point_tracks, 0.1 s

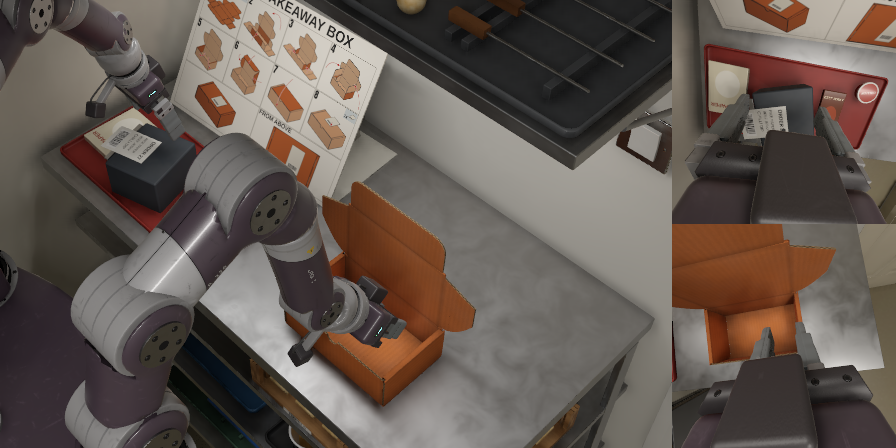R 69 136 1415, 44 20 87, 70 53 -48, 33. L -309 -188 1731, 19 47 86, 69 56 -46, 94. Base. Camera 1311, 0 -66 -75
0: (347.5, 308.1, 1.310)
1: (370.6, 308.2, 1.428)
2: (397.7, 329.6, 1.403)
10: (130.7, 73.2, 1.628)
11: (176.6, 131.7, 1.705)
12: (136.7, 98.1, 1.757)
base: (0.000, 0.000, 0.000)

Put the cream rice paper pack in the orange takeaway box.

0: (347.6, 308.0, 1.310)
1: (370.7, 308.1, 1.428)
2: (397.8, 329.6, 1.402)
10: (114.6, 59.0, 1.658)
11: (160.3, 117.4, 1.734)
12: (121.8, 84.9, 1.787)
